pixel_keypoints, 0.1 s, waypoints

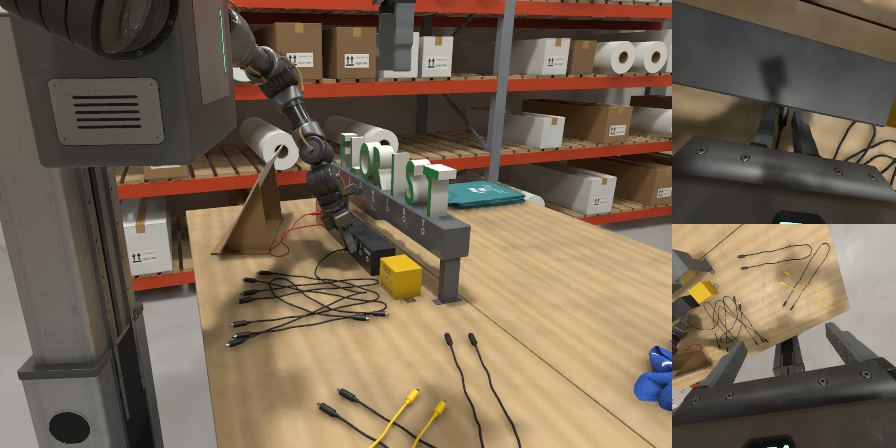R 75 -213 622, 1 95 32, 5 32 -95, 110. L 40 62 1332, 35 85 40, 32 30 -90, 23. Base. Camera 530, -1 -95 -32

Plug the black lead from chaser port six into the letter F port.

R558120499548256499564255499 L498476500516535500510528500 B500500500
